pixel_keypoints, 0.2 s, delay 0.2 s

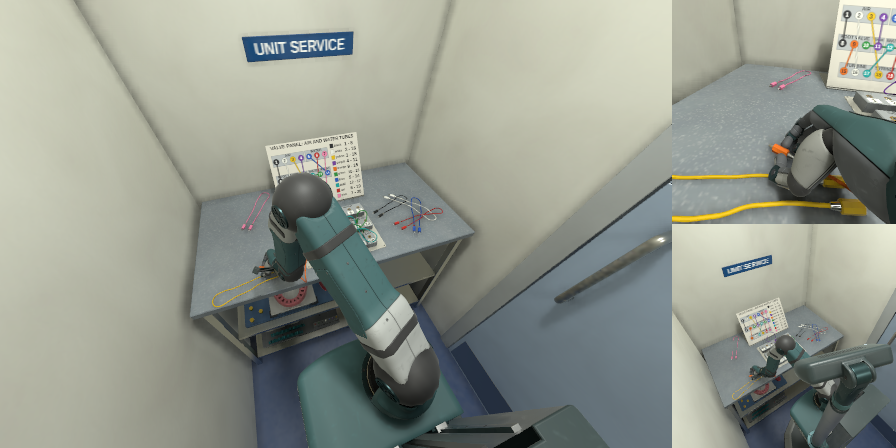R -278 171 853, -58 60 55, -10 -73 68, 3, tips 18 33 107, 19 59 108, 6 43 74. Base. Head -19 47. Camera 740, 0 -68 -73

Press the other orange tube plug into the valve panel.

R440541500426568505427564495t501507497i501492496m500500495 B500500500
